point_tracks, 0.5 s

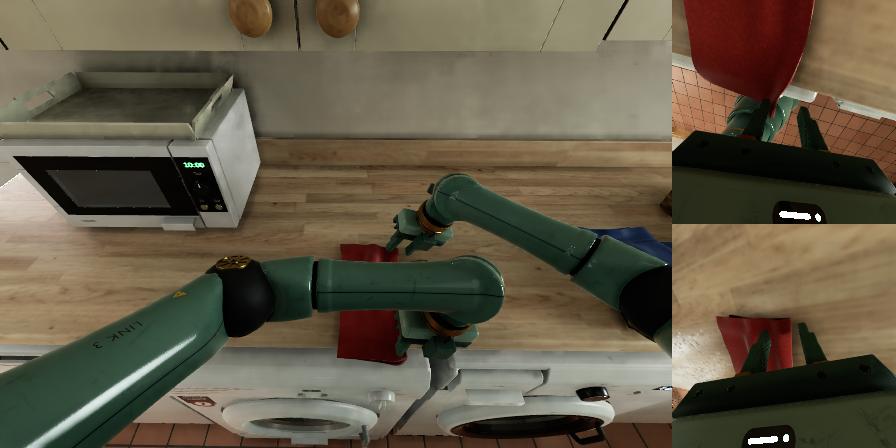R 153 57 666, -30 52 80, 95 20 23, 40. L 141 225 504, -14 70 71, 99 11 9, 40. Base. Head 0 46. Camera 1463, 0 -70 -72
0: (427.8, 220.8, 0.569)
1: (387.7, 244.9, 0.659)
2: (410.3, 249.3, 0.672)
10: (440.0, 317.1, 0.419)
11: (428.9, 348.6, 0.506)
12: (396.9, 346.5, 0.501)
base: (0.000, 0.000, 0.000)
head: (0.001, 0.799)

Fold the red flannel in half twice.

0: (434.3, 210.8, 0.550)
1: (393.8, 237.6, 0.641)
2: (417.4, 241.9, 0.653)
10: (442.4, 308.3, 0.398)
11: (435.0, 342.5, 0.485)
12: (401.1, 341.0, 0.482)
